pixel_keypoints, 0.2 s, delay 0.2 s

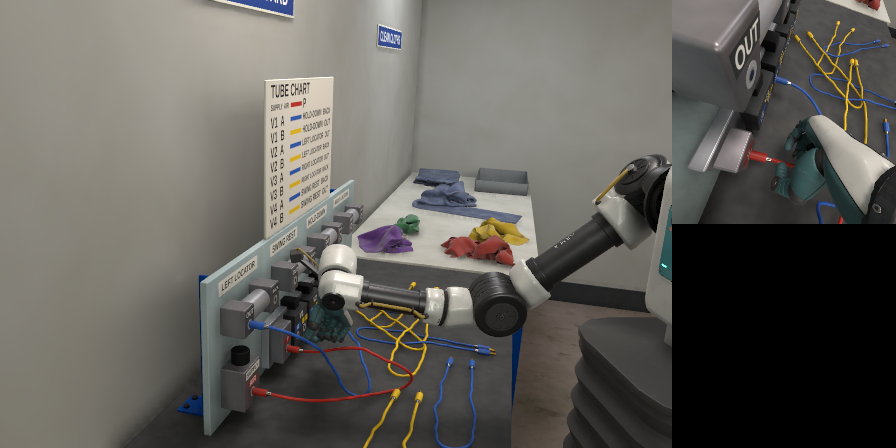R -54 262 1286, -45 89 9, 39 11 91, 10, tips 18 29 106, 18 65 108, 6 44 74, -10 40 66, -21 39 61. Base. Camera 1510, 3 -96 -26

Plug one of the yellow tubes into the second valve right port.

R528582541502650559509648551t500499500i500500500m500500500r500500500l500500500
